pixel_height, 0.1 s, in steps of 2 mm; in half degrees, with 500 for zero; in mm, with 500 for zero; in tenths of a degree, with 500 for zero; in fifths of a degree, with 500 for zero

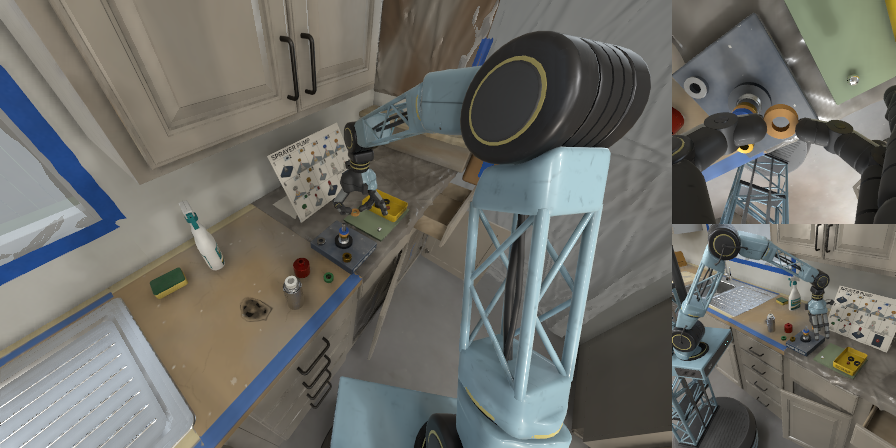R 71 572 656, 0 100 0, 96 0 28, 24, tips 0 -27 159, 30 99 175, 0 20 160, -30 100 174. Base. Head 10 44. Camera 1640, 0 70 72, 100 0 0

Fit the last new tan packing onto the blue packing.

R347213540500467500485t500517490i500500500m500476486r500498501 B500500500
